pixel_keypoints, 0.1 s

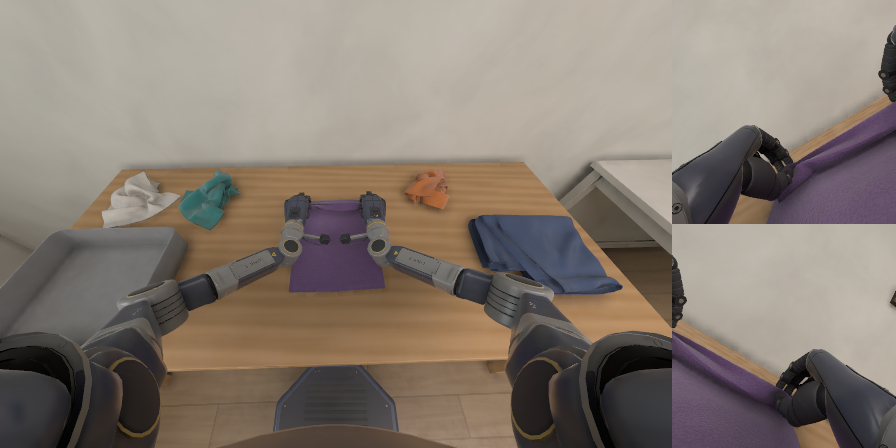R 98 -69 809, -10 -17 98, 3 -99 -17, 4, tips 17 42 122, 21 61 125, 4 60 125, -12 56 121, -27 57 109. L -103 -67 809, 10 -17 98, 3 99 17, 0, tips 17 -44 122, 22 -60 126, 4 -58 125, -12 -53 122, -27 -55 109. Base. Head 0 52. Camera 1427, 0 -62 -79

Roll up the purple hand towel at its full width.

R534478498526475498526470500t500509497i500491497m500497499r500501500l500500500 L462479498471480500470467498t501492497i499510496m499504499r500500500l500499500 E501500
